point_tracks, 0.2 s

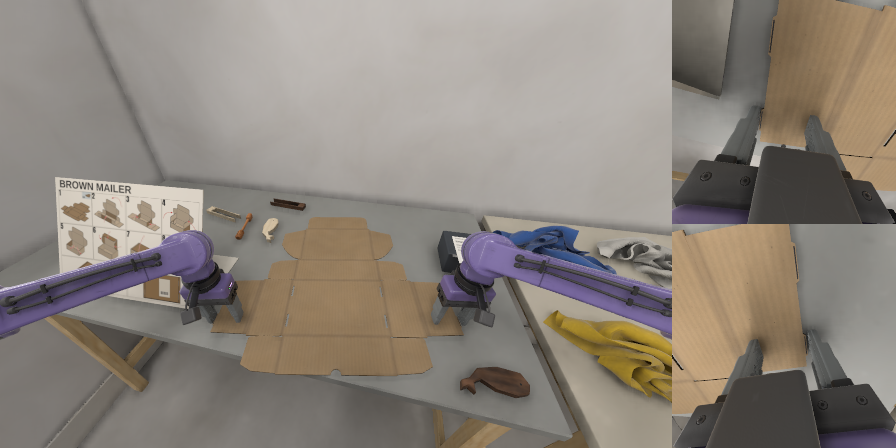R 272 223 567, -6 81 59, 100 5 3, 56. L -267 220 572, 6 80 59, 100 -5 -4, 56. Base. Head 0 36. Camera 529, 0 -81 -59
0: (468.3, 283.4, 0.497)
1: (432.9, 315.6, 0.566)
2: (464.1, 316.9, 0.569)
10: (204.9, 281.5, 0.501)
11: (239.5, 313.7, 0.570)
12: (208.8, 314.6, 0.574)
base: (0.000, 0.000, 0.000)
head: (0.008, 0.632)

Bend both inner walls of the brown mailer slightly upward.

0: (463.6, 283.6, 0.498)
1: (428.6, 315.8, 0.567)
2: (459.7, 317.3, 0.570)
10: (209.2, 281.7, 0.502)
11: (243.6, 313.8, 0.571)
12: (212.9, 315.0, 0.574)
